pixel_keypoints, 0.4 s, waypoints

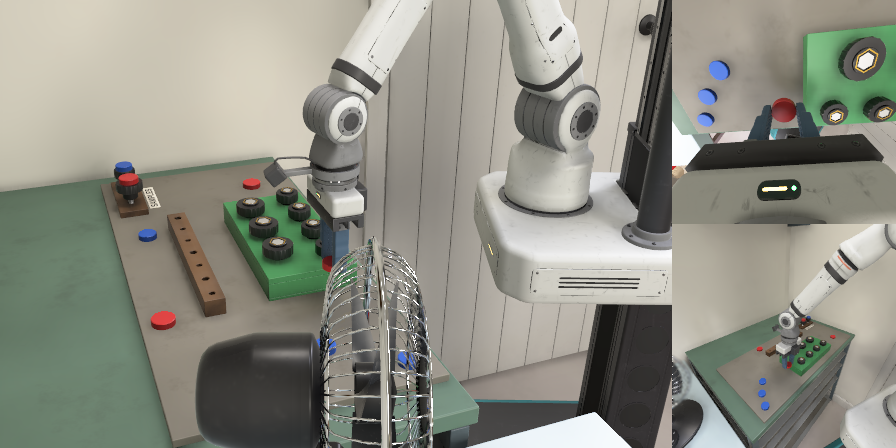R -3 51 1167, -1 90 44, -36 -41 84, 34. Camera 658, 1 -89 -45

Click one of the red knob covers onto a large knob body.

R454401537459518541451500531
